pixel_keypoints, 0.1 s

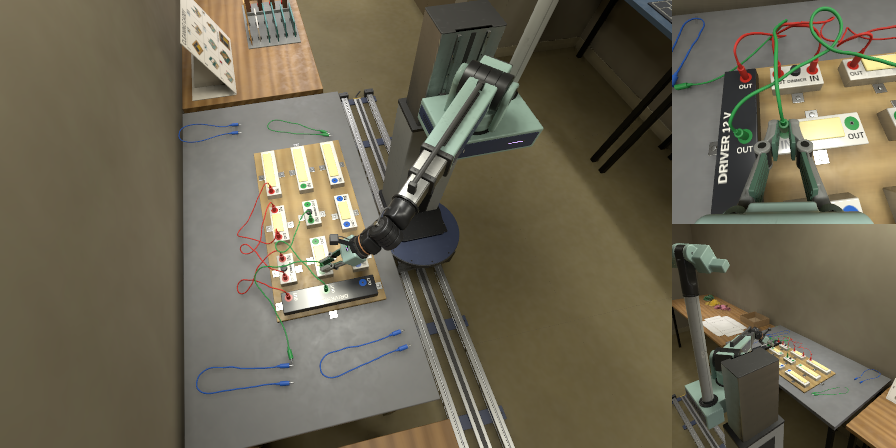R -31 124 1110, -73 43 53, -13 -85 51, 12. Base. Camera 1096, 0 -52 -86

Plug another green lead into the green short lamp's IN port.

R519538505489566508488557502 B500500500
